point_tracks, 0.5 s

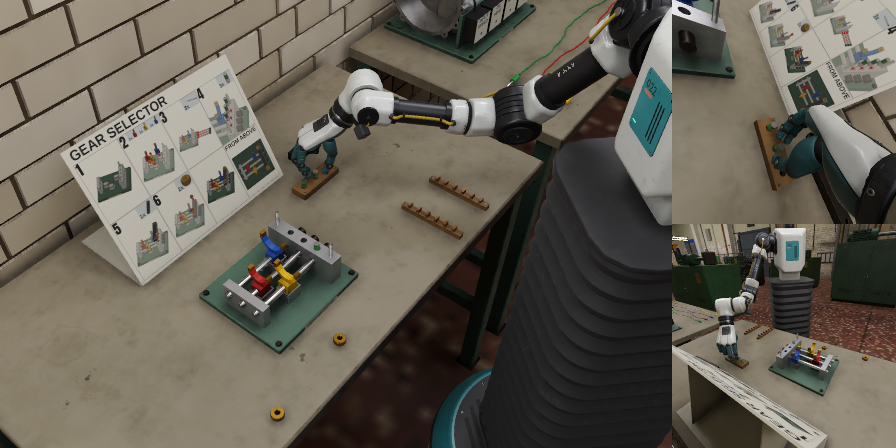R -44 -122 1596, -1 69 72, -99 8 -9, 24, tips 15 28 125, 24 66 126, 6 66 125, -10 40 66, -21 39 59. Base. Camera 1954, 1 -69 -72
0: (314.6, 126.3, 1.510)
1: (325.0, 168.0, 1.598)
2: (305.6, 169.5, 1.594)
3: (0.015, 0.028, 0.125)
4: (0.024, 0.066, 0.126)
5: (0.006, 0.066, 0.125)
6: (-0.010, 0.040, 0.066)
7: (-0.021, 0.039, 0.059)
base: (0.000, 0.000, 0.000)

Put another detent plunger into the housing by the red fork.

0: (314.6, 126.3, 1.510)
1: (322.2, 168.2, 1.598)
2: (308.2, 169.2, 1.595)
3: (0.015, 0.034, 0.125)
4: (0.024, 0.059, 0.126)
5: (0.006, 0.060, 0.125)
